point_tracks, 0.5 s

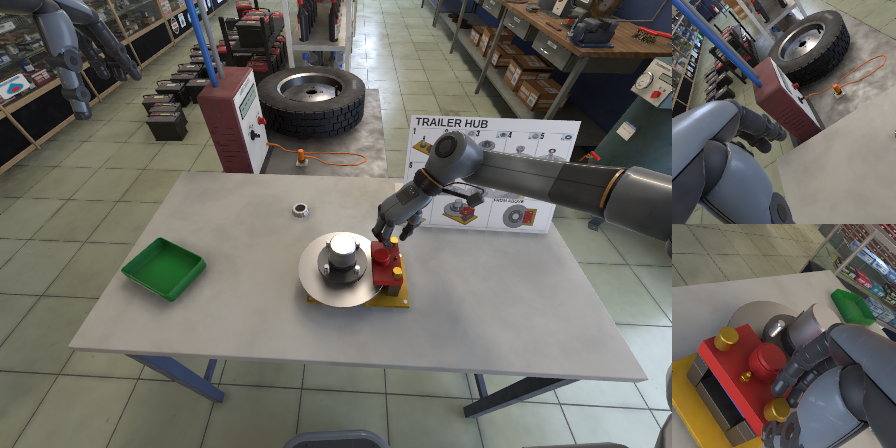R 138 33 644, 1 66 75, -94 26 -22, 23, tips 17 27 123, 25 67 124, 6 66 125, -13 41 66. L -314 -185 379, 0 66 75, 4 75 -66, 96, tips 17 13 122, 29 -106 123, 6 -107 125, -18 -107 121. Head -2 49. Camera 1479, 0 -66 -75
0: (403.6, 199.6, 0.554)
1: (402.7, 234.6, 0.649)
2: (386.1, 239.6, 0.640)
3: (0.017, 0.027, 0.123)
4: (0.025, 0.067, 0.124)
5: (0.006, 0.066, 0.125)
6: (-0.013, 0.041, 0.066)
10: (32.5, -31.7, 0.289)
11: (80.4, 107.2, 0.341)
12: (124.1, 70.4, 0.418)
13: (0.017, 0.013, 0.122)
14: (0.029, -0.106, 0.123)
15: (0.006, -0.107, 0.125)
16: (-0.018, -0.107, 0.121)
head: (-0.038, 0.851)

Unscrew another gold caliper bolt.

0: (403.5, 201.8, 0.555)
1: (400.8, 240.1, 0.643)
2: (386.7, 237.4, 0.648)
3: (0.017, 0.032, 0.123)
4: (0.025, 0.062, 0.124)
5: (0.006, 0.060, 0.125)
10: (31.8, -31.6, 0.289)
11: (79.8, 107.4, 0.341)
12: (123.6, 70.5, 0.417)
